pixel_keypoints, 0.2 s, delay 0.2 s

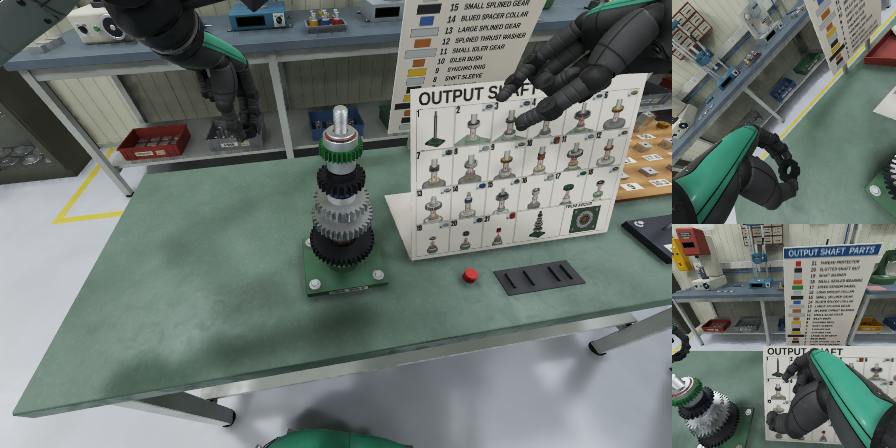R 203 -134 285, -59 48 65, 10 -75 65, 32, tips 16 15 125, 15 79 126, 6 44 74, -10 40 66, -21 39 60. L -142 -152 397, 2 66 75, -9 75 -66, 26, tips 16 -26 124, 23 -67 125, 7 -66 126, -10 -43 56, -22 -42 51. Base. Camera 430, -3 -66 -75

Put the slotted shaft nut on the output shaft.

R835148500688334505674305495t500500500i500500500m500500500r500500500l500501499 L415125201436325282445309270t501483495i499508498m500509497r500500500l500500500 B500500500
